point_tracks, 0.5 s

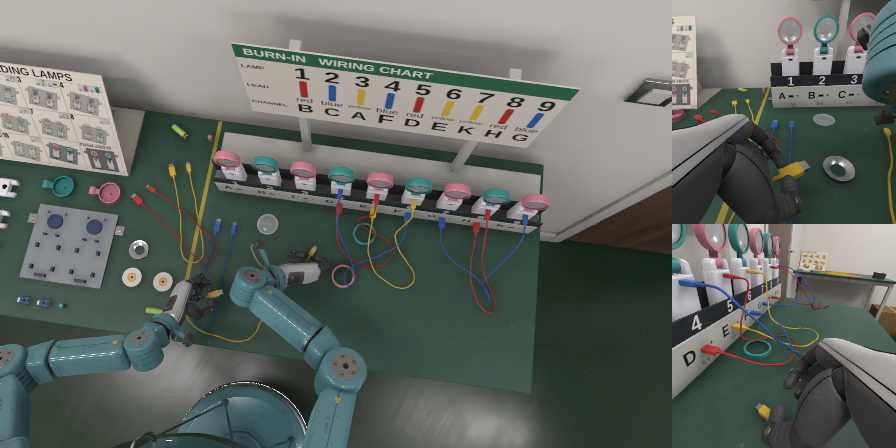R -63 79 1340, 13 -36 92, 97 23 -5, 12, tips 17 28 106, 18 66 108, 6 44 74. L -297 171 1293, 60 6 80, 22 95 -23, 5, tips 18 -32 106, 18 -59 108, 7 -45 63. Base. Camera 1357, 1 -24 -97
0: (300.7, 275.8, 1.229)
1: (303.7, 252.9, 1.341)
2: (316.2, 255.8, 1.339)
3: (0.017, 0.028, 0.106)
4: (0.018, 0.066, 0.108)
5: (0.006, 0.044, 0.074)
10: (170.3, 296.6, 1.196)
11: (213.0, 298.9, 1.290)
12: (211.2, 288.8, 1.295)
13: (0.018, -0.032, 0.106)
14: (0.018, -0.059, 0.108)
15: (0.007, -0.045, 0.063)
base: (0.000, 0.000, 0.000)

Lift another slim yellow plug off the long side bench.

0: (300.8, 276.0, 1.237)
1: (304.0, 253.1, 1.349)
2: (316.4, 256.1, 1.347)
5: (0.006, 0.044, 0.075)
10: (170.7, 296.2, 1.197)
11: (213.2, 298.6, 1.291)
12: (211.8, 289.7, 1.296)
13: (0.018, -0.033, 0.105)
14: (0.019, -0.056, 0.106)
15: (0.007, -0.044, 0.065)
